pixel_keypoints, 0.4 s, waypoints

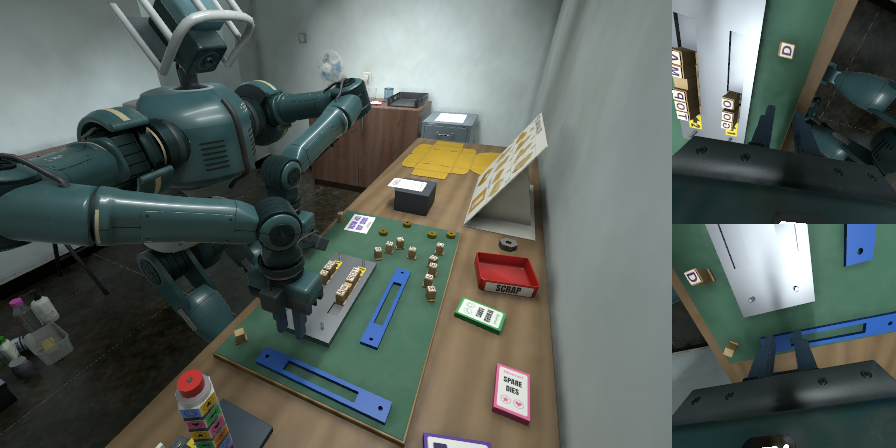R -77 178 554, 3 86 51, 90 20 -39, 26. L -102 80 731, 2 86 51, -92 -18 34, 26. Base. Camera 511, -2 -86 -51

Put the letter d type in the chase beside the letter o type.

R428615383427693398451709394 L435512404433581411452589410
